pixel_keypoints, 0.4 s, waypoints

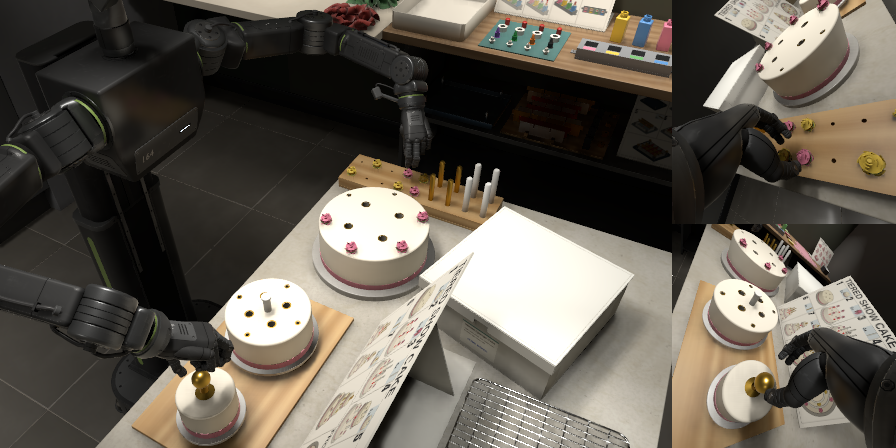R -206 213 896, 2 74 67, 92 -28 29, 44, tips 13 11 104, 20 67 105, 5 68 105, -8 34 56, -18 32 50. L 174 -158 1407, 2 75 67, -13 -66 74, 32, tips 12 -17 104, 20 -62 106, 5 -62 105, -9 -34 55, -18 -33 50. Base. Camera 1811, -2 -74 -67

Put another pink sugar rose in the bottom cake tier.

R350632500t500500500m500500500r500500500l500500500 L573349511568402513574423509t500501500i500500500m500500500r500500499l500500500 B500500500
